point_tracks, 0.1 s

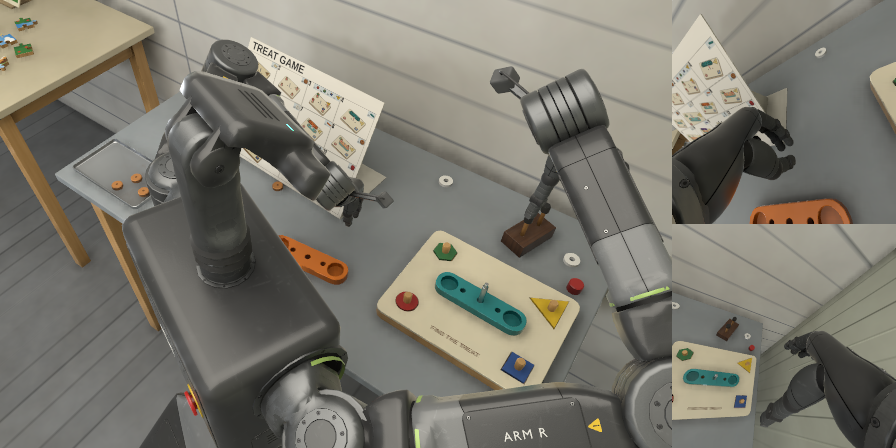R 318 -42 766, -1 65 76, 85 -39 35, 96, tips 15 -12 123, 21 106 124, 4 106 125, -13 107 122, -28 104 102. L 32 -17 1220, -1 65 76, -28 73 -62, 12, tips 15 -33 125, 24 -60 125, 6 -60 125, -10 -40 66, -21 -39 59. Base. Camera 1010, 1 -65 -76
0: (593.4, 126.3, 0.675)
1: (531.7, 209.3, 0.746)
2: (590.2, 178.3, 0.786)
3: (0.015, -0.012, 0.123)
4: (0.021, 0.106, 0.124)
5: (0.004, 0.106, 0.125)
6: (-0.013, 0.107, 0.122)
7: (-0.028, 0.104, 0.102)
10: (351.2, 177.2, 1.129)
11: (347.5, 220.7, 1.210)
12: (351.3, 210.4, 1.230)
13: (0.015, -0.033, 0.125)
14: (0.024, -0.060, 0.125)
15: (0.006, -0.060, 0.125)
16: (-0.010, -0.040, 0.066)
17: (-0.021, -0.039, 0.059)
base: (0.000, 0.000, 0.000)

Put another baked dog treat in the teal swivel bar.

0: (592.9, 126.0, 0.675)
1: (531.3, 209.0, 0.746)
2: (589.9, 178.0, 0.786)
10: (349.2, 176.2, 1.131)
11: (345.5, 220.8, 1.210)
12: (349.9, 208.4, 1.235)
13: (0.015, -0.028, 0.124)
14: (0.024, -0.066, 0.125)
15: (0.006, -0.066, 0.125)
16: (-0.010, -0.040, 0.065)
